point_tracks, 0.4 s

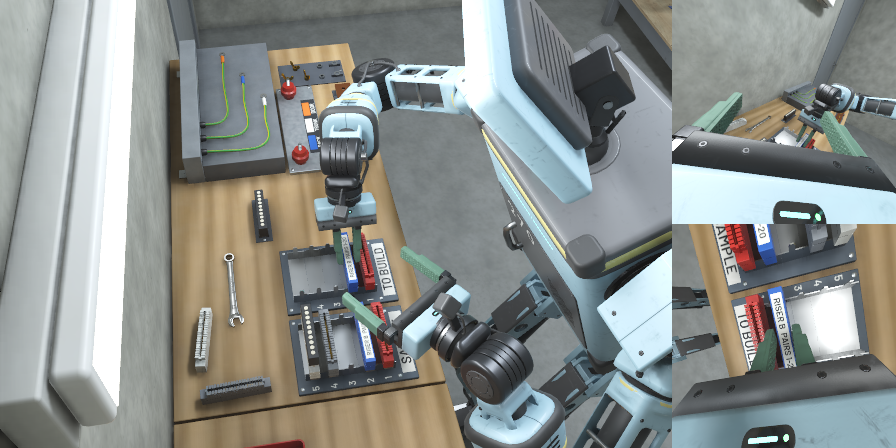R 24 62 1312, 7 89 45, -99 13 -10, 23. L 64 79 971, -69 -52 51, 72 -53 45, 110. Base. Camera 1122, 0 -63 -77
0: (343.6, 199.2, 1.258)
1: (358.1, 253.5, 1.314)
2: (336.5, 256.3, 1.310)
10: (443.2, 326.6, 0.910)
11: (409.6, 252.8, 1.000)
12: (347.2, 303.3, 0.942)
base: (0.000, 0.000, 0.000)

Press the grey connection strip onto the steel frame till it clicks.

0: (337.1, 192.2, 1.201)
1: (348.6, 251.0, 1.254)
2: (325.6, 251.1, 1.254)
10: (442.9, 326.8, 0.910)
11: (409.3, 252.9, 1.000)
12: (346.9, 303.5, 0.942)
